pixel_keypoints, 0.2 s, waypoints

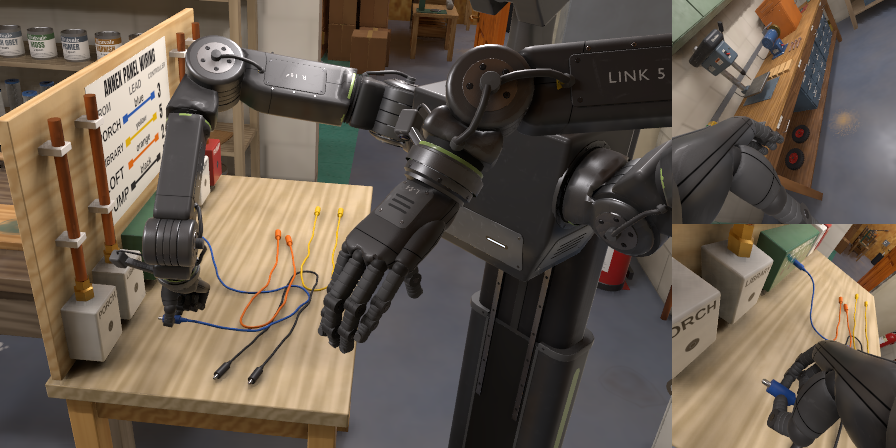R -264 162 1055, -18 94 29, 12 -27 96, 2, tips 15 28 90, 16 48 92, 5 38 53, -8 36 47, -18 35 43. L 33 72 561, -4 88 47, 77 -28 57, 81, tips 13 10 103, 18 -89 104, 3 -90 105, -11 -90 102, -24 -88 86. Base. Camera 735, 4 -88 -47

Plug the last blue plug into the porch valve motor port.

R343546501333650503337644499t503518489i503481486m500500500r500499501l500500501 L547436500577595500492654500 B500500500
